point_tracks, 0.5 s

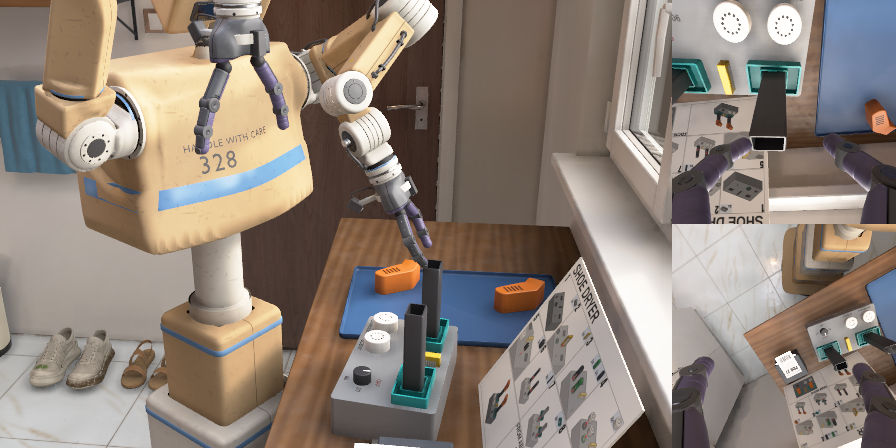R -121 -124 1008, 1 93 38, 63 -30 71, 126, tips 0 -74 146, 0 74 147. L 155 47 1340, 45 86 24, 20 -36 91, 67, tips 0 45 146, 0 -39 147. Base. Camera 1626, -1 -93 -38
0: (238.5, 37.8, 0.963)
1: (201.9, 142.0, 0.956)
2: (281.5, 118.8, 1.060)
3: (0.000, -0.074, 0.146)
4: (0.000, 0.074, 0.147)
10: (393.1, 190.3, 1.311)
11: (424.8, 240.1, 1.380)
12: (420.3, 259.4, 1.300)
13: (0.000, 0.045, 0.146)
14: (0.000, -0.039, 0.147)
base: (0.000, 0.000, 0.000)

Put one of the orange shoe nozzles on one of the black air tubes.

0: (240.4, 37.4, 0.964)
1: (203.9, 141.6, 0.957)
2: (283.2, 118.4, 1.061)
10: (449.3, 177.1, 1.372)
11: (470.3, 227.4, 1.439)
12: (475.3, 239.8, 1.382)
13: (0.000, 0.035, 0.146)
14: (0.000, -0.031, 0.146)
